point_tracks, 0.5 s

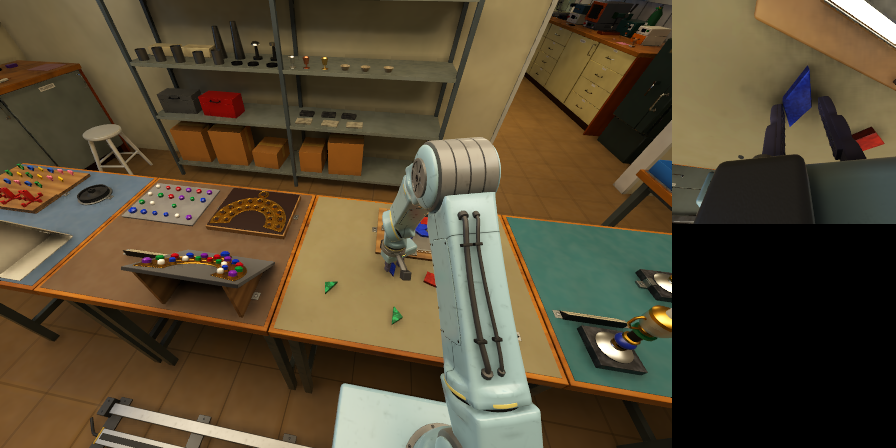R 168 137 831, 0 71 70, 90 -31 31, 35. Base. Camera 703, 0 -71 -71
0: (393.7, 241.1, 0.747)
1: (380.6, 269.3, 0.822)
2: (395.0, 263.1, 0.839)
base: (0.000, 0.000, 0.000)

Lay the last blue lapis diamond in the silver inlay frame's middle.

0: (394.1, 241.2, 0.747)
1: (385.5, 267.4, 0.828)
2: (390.7, 265.1, 0.834)
